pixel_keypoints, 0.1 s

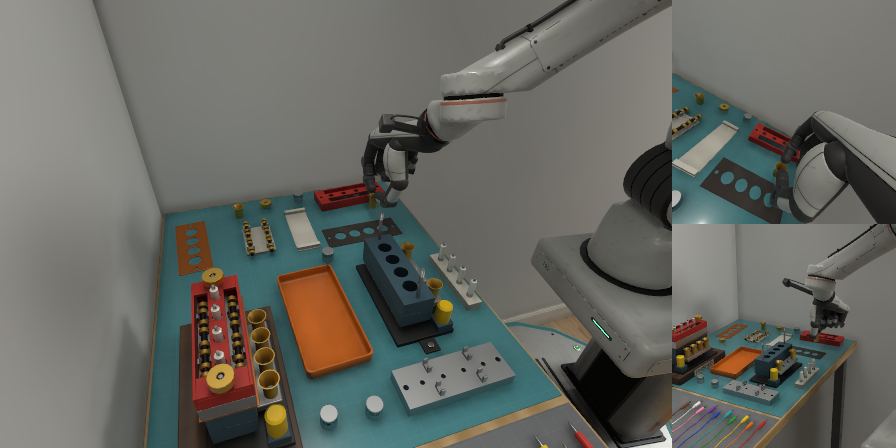R 79 -55 762, -20 79 58, -30 -61 73, 4, tips 24 47 155, 26 82 157, 9 62 96, -14 58 85, -30 57 77. Base. Camera 462, 1 -81 -59

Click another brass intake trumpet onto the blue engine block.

R569373410551466421548458416t501509496i501491496m500500496r499501496l500501497 B500500500
